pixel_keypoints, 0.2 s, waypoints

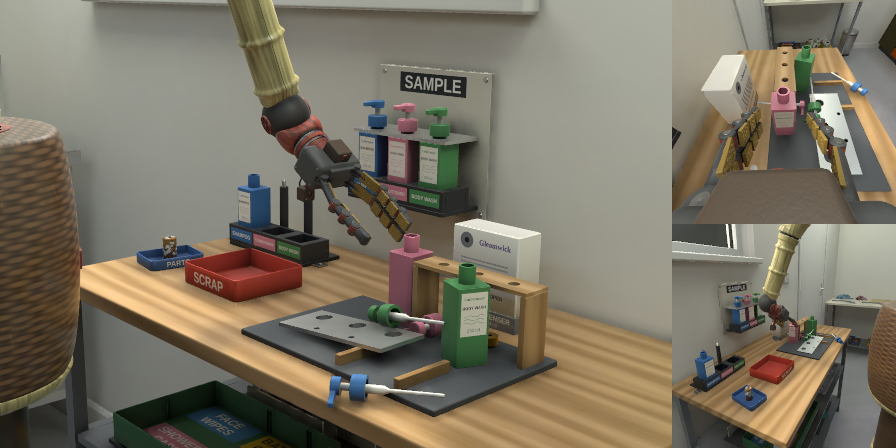R 70 8 1542, 56 70 -45, -72 15 -67, 74. Base. Camera 517, 1 -97 -23

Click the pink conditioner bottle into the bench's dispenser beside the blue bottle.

R521466483582537481546551484 B500500500
